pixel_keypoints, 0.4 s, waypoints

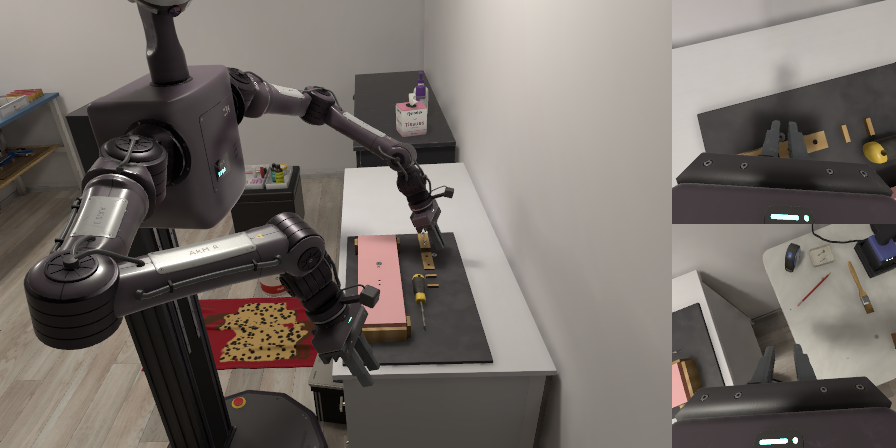R 55 247 847, 49 82 30, -33 49 -80, 26. L 304 58 1477, 44 84 31, -38 49 -79, 11. Base. Camera 863, -7 -86 -50

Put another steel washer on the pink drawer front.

R496636500 L598472490601532499599520509 B500500500
